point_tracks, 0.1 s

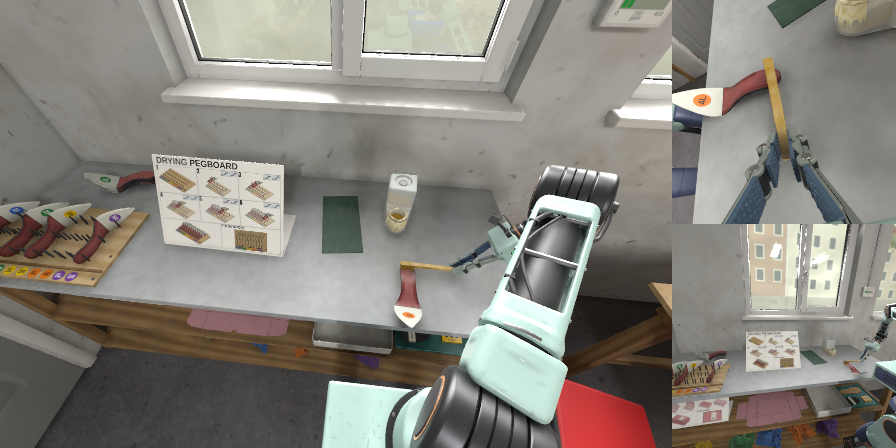R 375 133 843, -67 53 51, 13 -59 79, 13. Base. Head 6 49. Camera 762, 0 -66 -75
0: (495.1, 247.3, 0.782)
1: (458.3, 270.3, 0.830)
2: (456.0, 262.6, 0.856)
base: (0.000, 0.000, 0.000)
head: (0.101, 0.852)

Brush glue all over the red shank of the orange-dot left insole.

0: (494.4, 247.6, 0.784)
1: (457.7, 270.3, 0.833)
2: (455.5, 263.3, 0.856)
head: (0.098, 0.850)
